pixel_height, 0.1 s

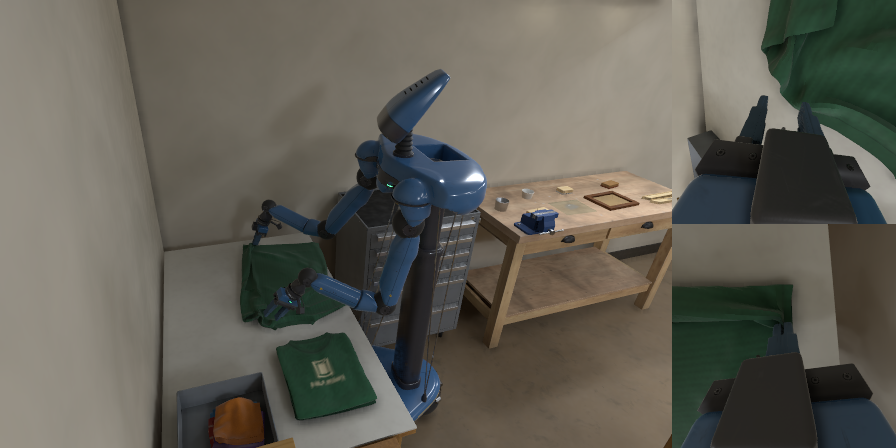R -385 1172 1941, -36 93 1, -29 -12 95, 2. L -219 1142 1338, -63 77 -7, 72 62 32, 45. Base. Camera 1206, 1 48 88, 100 -3 0

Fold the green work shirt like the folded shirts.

R255241033500500500501 L273310081505492490500
